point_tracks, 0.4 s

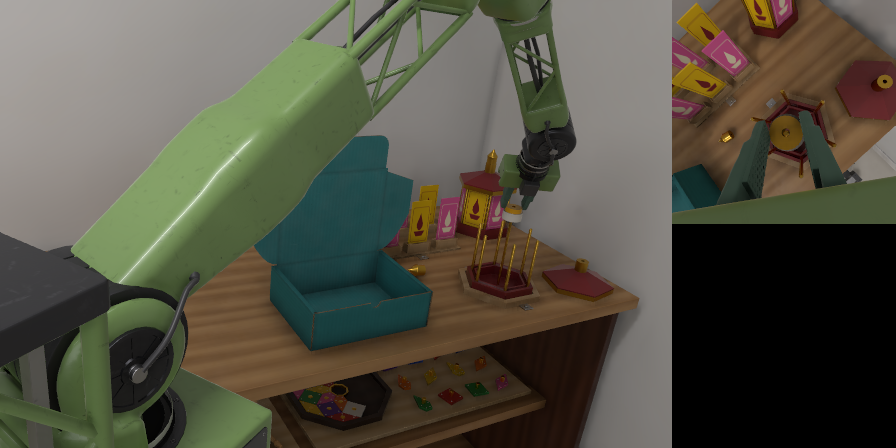R 386 -41 1428, -5 56 83, 99 11 -1, 34. Base. Camera 681, 9 -92 -39
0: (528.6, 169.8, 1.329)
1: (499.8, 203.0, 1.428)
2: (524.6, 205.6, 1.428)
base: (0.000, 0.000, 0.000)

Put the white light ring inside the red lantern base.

0: (521.1, 204.1, 1.358)
1: (495.7, 234.5, 1.457)
2: (515.6, 236.6, 1.457)
